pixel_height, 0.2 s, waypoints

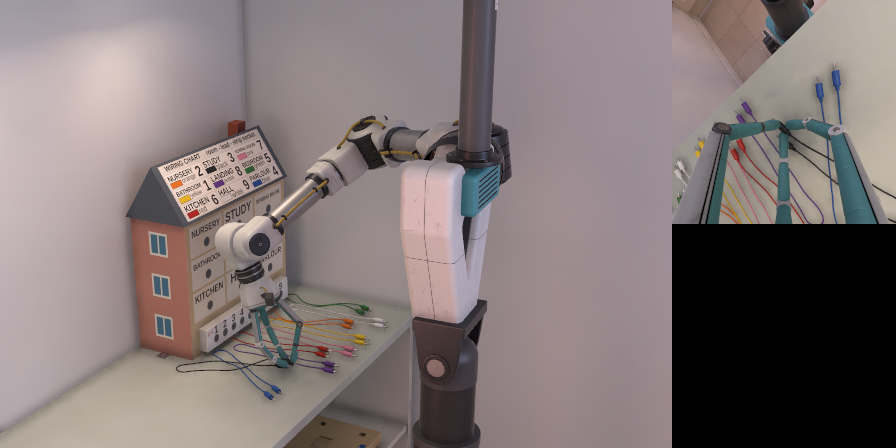R -114 974 1895, 34 94 -4, -93 34 10, 10, tips 0 -14 198, 9 4 199, -10 5 199. Base. Camera 1011, 0 33 94, 100 1 0

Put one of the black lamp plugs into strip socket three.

R286350057500499500490t500508497i487494495m514492494 B500500500
